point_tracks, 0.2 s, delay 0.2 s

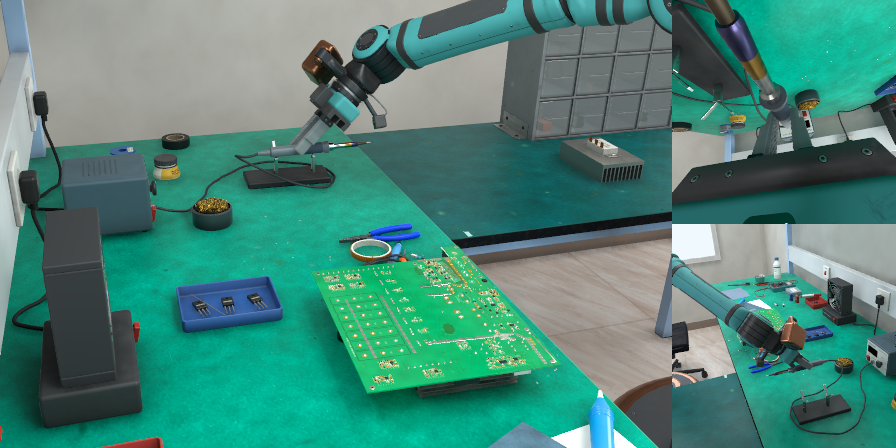R -67 -147 1431, -67 73 9, 31 40 -86, 18. Camera 582, 1 -91 -42
0: (342.2, 95.9, 1.420)
1: (296.1, 141.1, 1.447)
2: (301.6, 147.4, 1.415)

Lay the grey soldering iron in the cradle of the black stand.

0: (330.7, 83.0, 1.497)
1: (287.6, 126.3, 1.521)
2: (289.7, 129.4, 1.504)
